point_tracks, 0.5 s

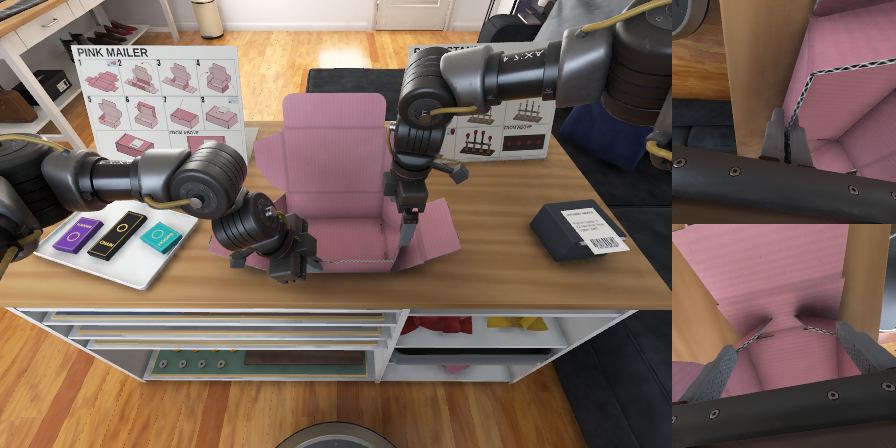R 134 -14 653, 1 65 76, 3 76 -65, 110. L -40 81 622, 43 41 81, -1 -89 45, 3. Base. Head 0 50. Camera 580, 0 -64 -77
0: (408.9, 171.9, 0.561)
1: (394.4, 194.3, 0.695)
2: (404.3, 241.0, 0.611)
10: (280.5, 242.4, 0.525)
11: (315.1, 258.4, 0.627)
12: (314.9, 269.3, 0.616)
base: (0.000, 0.000, 0.000)
head: (-0.001, 0.874)

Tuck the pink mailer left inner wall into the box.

0: (408.4, 172.9, 0.566)
1: (394.1, 195.6, 0.699)
2: (404.0, 241.7, 0.614)
10: (282.3, 242.8, 0.532)
11: (316.0, 253.9, 0.639)
12: (315.4, 277.4, 0.616)
